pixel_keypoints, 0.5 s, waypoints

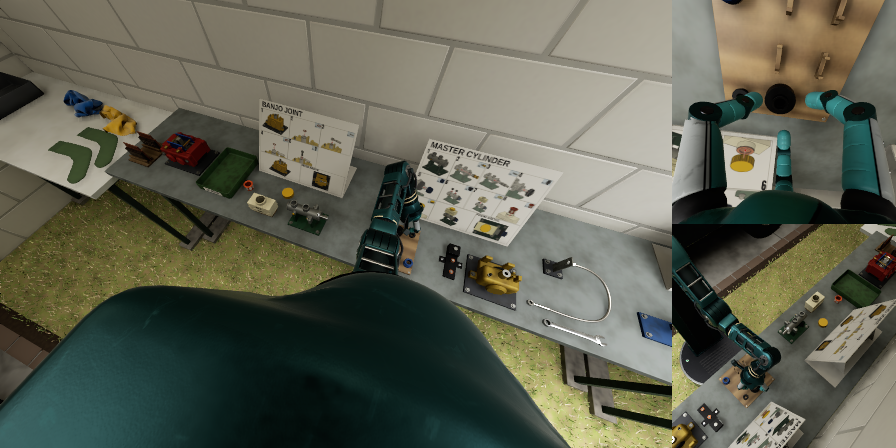R 236 5 841, 0 49 87, -74 -58 32, 58, tips 0 -37 153, 32 19 152, -32 18 152. Base. Camera 801, 0 -49 -87

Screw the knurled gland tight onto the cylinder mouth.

R568482545568518536551496543t500499500i500500500m500500500
